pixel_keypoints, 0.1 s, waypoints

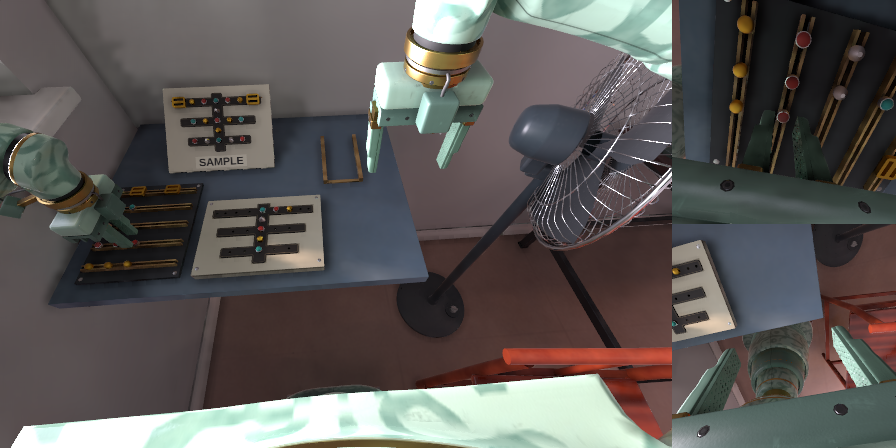R 101 -89 375, 0 56 83, 100 -6 4, 90. L -420 25 543, 1 55 84, -8 -83 55, 19. Base. Camera 505, 0 -55 -83

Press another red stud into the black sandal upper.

R597272506532406502608400504 L249468521299510517292535518 B500500500
